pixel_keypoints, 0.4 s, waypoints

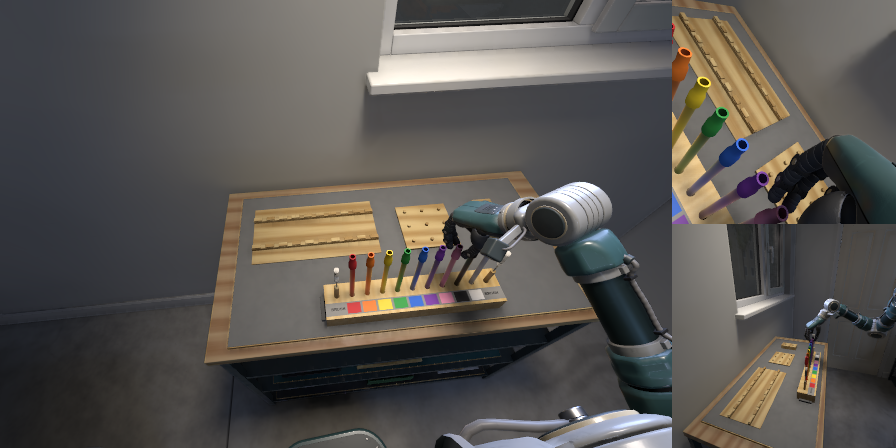R 248 47 602, 6 62 78, -52 -65 56, 16, tips 15 32 125, 24 63 126, 6 62 125, -10 40 66, -21 39 59. Base. Head -10 52. Camera 716, 0 -61 -79

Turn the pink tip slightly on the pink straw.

R641473499630546494615522502t500500500i500500500m500500500r500500500l500500500 B500500500
